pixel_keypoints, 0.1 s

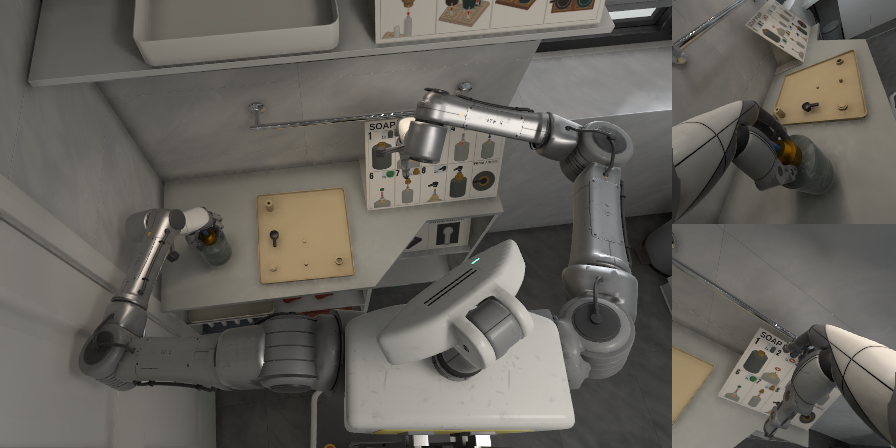R 164 -178 1209, 0 42 91, 0 -91 42, 104, tips 9 -10 133, 25 112 135, 7 113 135, -11 113 131. L -362 37 1370, 0 41 91, -76 60 -27, 34, tips 14 -25 134, 25 -76 134, 5 -75 134, -11 -47 60. Camera 1388, 0 -41 -91

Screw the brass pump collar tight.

R570349500566424500563362500 L362492503367526503378513501t501473492i499512497m501511496r500500500
